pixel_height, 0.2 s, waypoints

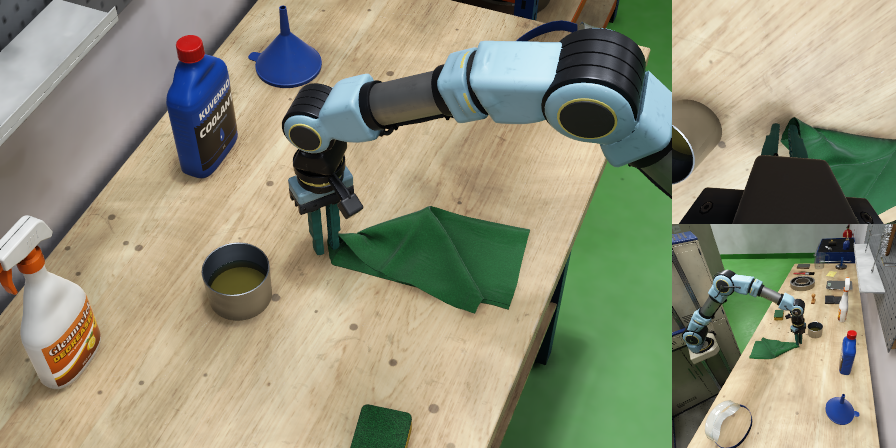R -66 1143 960, 0 100 -1, 91 0 42, 13. Camera 1164, -3 75 66, 100 4 0

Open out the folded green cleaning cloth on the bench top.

R324238031500500500500
